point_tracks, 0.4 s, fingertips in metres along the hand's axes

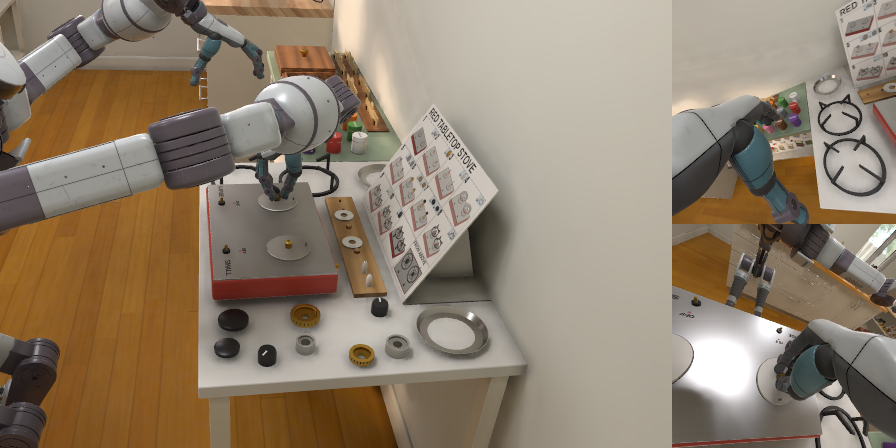R -132 -75 1506, -6 85 52, -99 -12 9, 2, tips 21 46 153, 34 68 154, 9 67 154. L -273 -366 1658, -7 84 54, -86 22 -46, 119, tips 22 29 142, 30 -145 144, 6 -145 145. Base. Camera 843, 8 -84 -53
0: (278.5, 141.9, 1.444)
1: (282.2, 190.6, 1.505)
2: (272.9, 189.5, 1.506)
3 thumb: (0.021, 0.046, 0.153)
4 index: (0.034, 0.068, 0.154)
5 middle: (0.009, 0.067, 0.154)
10: (225.6, 30.5, 1.594)
11: (200.3, 81.4, 1.627)
12: (252.0, 74.7, 1.690)
13 thumb: (0.022, 0.029, 0.142)
14 index: (0.030, -0.145, 0.144)
15 middle: (0.006, -0.145, 0.145)
base: (0.000, 0.000, 0.000)

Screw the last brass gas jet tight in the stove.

0: (277.8, 143.8, 1.440)
1: (277.9, 193.6, 1.496)
2: (274.6, 189.5, 1.511)
3 thumb: (0.022, 0.049, 0.152)
4 index: (0.033, 0.066, 0.154)
5 middle: (0.009, 0.065, 0.153)
10: (225.5, 30.4, 1.593)
11: (200.2, 81.3, 1.626)
12: (251.8, 74.6, 1.689)
13 thumb: (0.022, 0.030, 0.142)
15 middle: (0.006, -0.146, 0.145)
